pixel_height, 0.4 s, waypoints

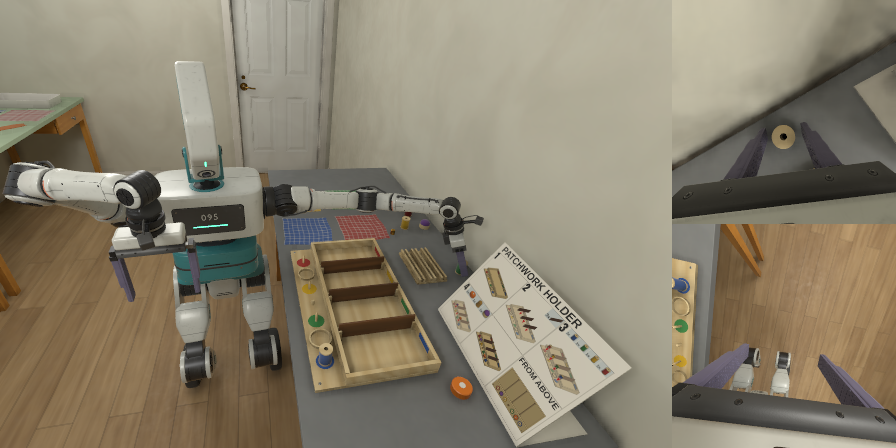R -355 578 586, 0 100 0, -96 0 -28, 128. L 533 787 997, 40 91 -7, -18 0 -98, 62. Base. Camera 803, 4 53 84, 100 -7 0

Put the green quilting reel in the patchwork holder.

L462266014500500500460 B500500500
